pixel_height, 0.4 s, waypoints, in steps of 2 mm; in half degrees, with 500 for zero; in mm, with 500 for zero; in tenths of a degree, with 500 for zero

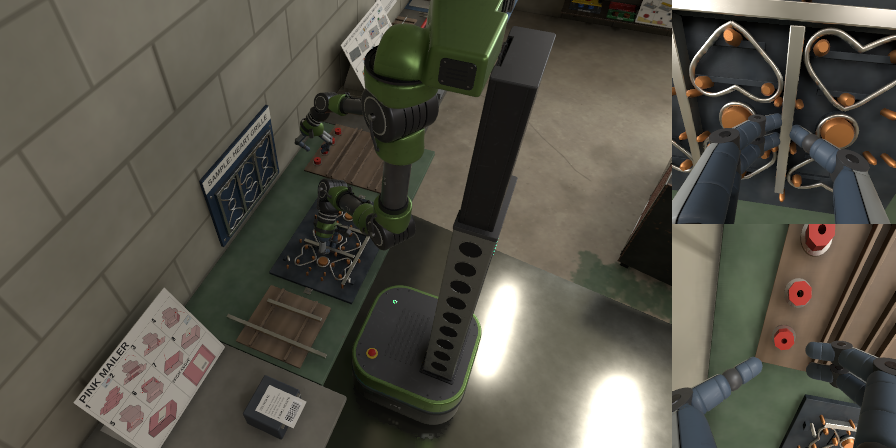R -129 1337 1510, 6 100 0, 100 -6 -3, 42, tips 0 -30 129, 12 29 131, -12 29 131. L -76 1382 1066, 3 100 7, -42 8 -91, 6, tips 0 14 144, 12 -9 146, -12 -9 146. Base. Camera 2211, -3 76 65, 100 4 0

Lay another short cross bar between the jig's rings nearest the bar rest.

R315150437500500500501t500500500i500500500m500500500 L330247414499500500494t500480490i500519490m500518491 B500500500
